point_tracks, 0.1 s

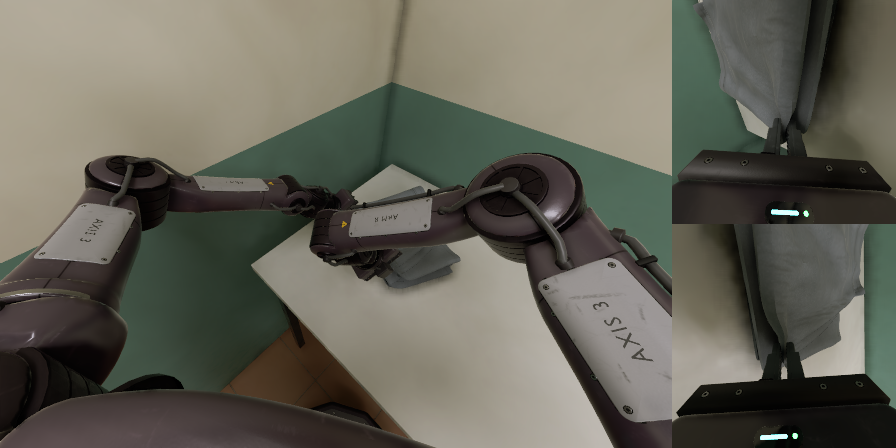R 148 111 680, 56 29 78, 71 -64 -27, 7. L 59 -37 809, 58 9 81, -67 63 40, 8. Base. Head 14 49. Camera 646, 0 -66 -75
0: (370.4, 255.8, 0.587)
1: (386.6, 267.4, 0.684)
2: (394.5, 261.3, 0.677)
10: (331.4, 205.9, 0.712)
11: (350.5, 214.2, 0.815)
12: (356.6, 208.5, 0.803)
base: (0.000, 0.000, 0.000)
head: (0.250, 0.849)

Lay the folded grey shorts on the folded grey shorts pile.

0: (369.1, 256.8, 0.587)
1: (386.0, 268.0, 0.683)
2: (393.1, 262.4, 0.677)
10: (330.4, 207.0, 0.712)
11: (350.0, 214.7, 0.814)
12: (355.5, 209.5, 0.804)
